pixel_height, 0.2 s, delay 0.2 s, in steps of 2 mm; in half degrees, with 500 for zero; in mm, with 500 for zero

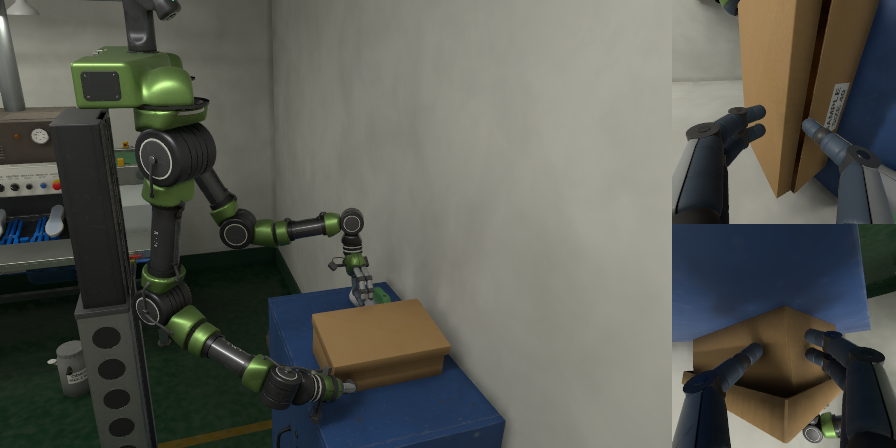R 22 857 1057, 26 50 83, -95 0 30, 46, tips 0 -32 145, 12 31 147, -12 31 146. L 100 749 1288, 23 64 -73, -19 77 61, 40, tips 0 29 146, 12 -28 146, -12 -28 146. Camera 1803, 1 37 93, 100 -2 0

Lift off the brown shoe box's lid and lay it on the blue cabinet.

R336379473500500500499t500499500m500500500 L363302520512500505501t500500500i500500500m500500500
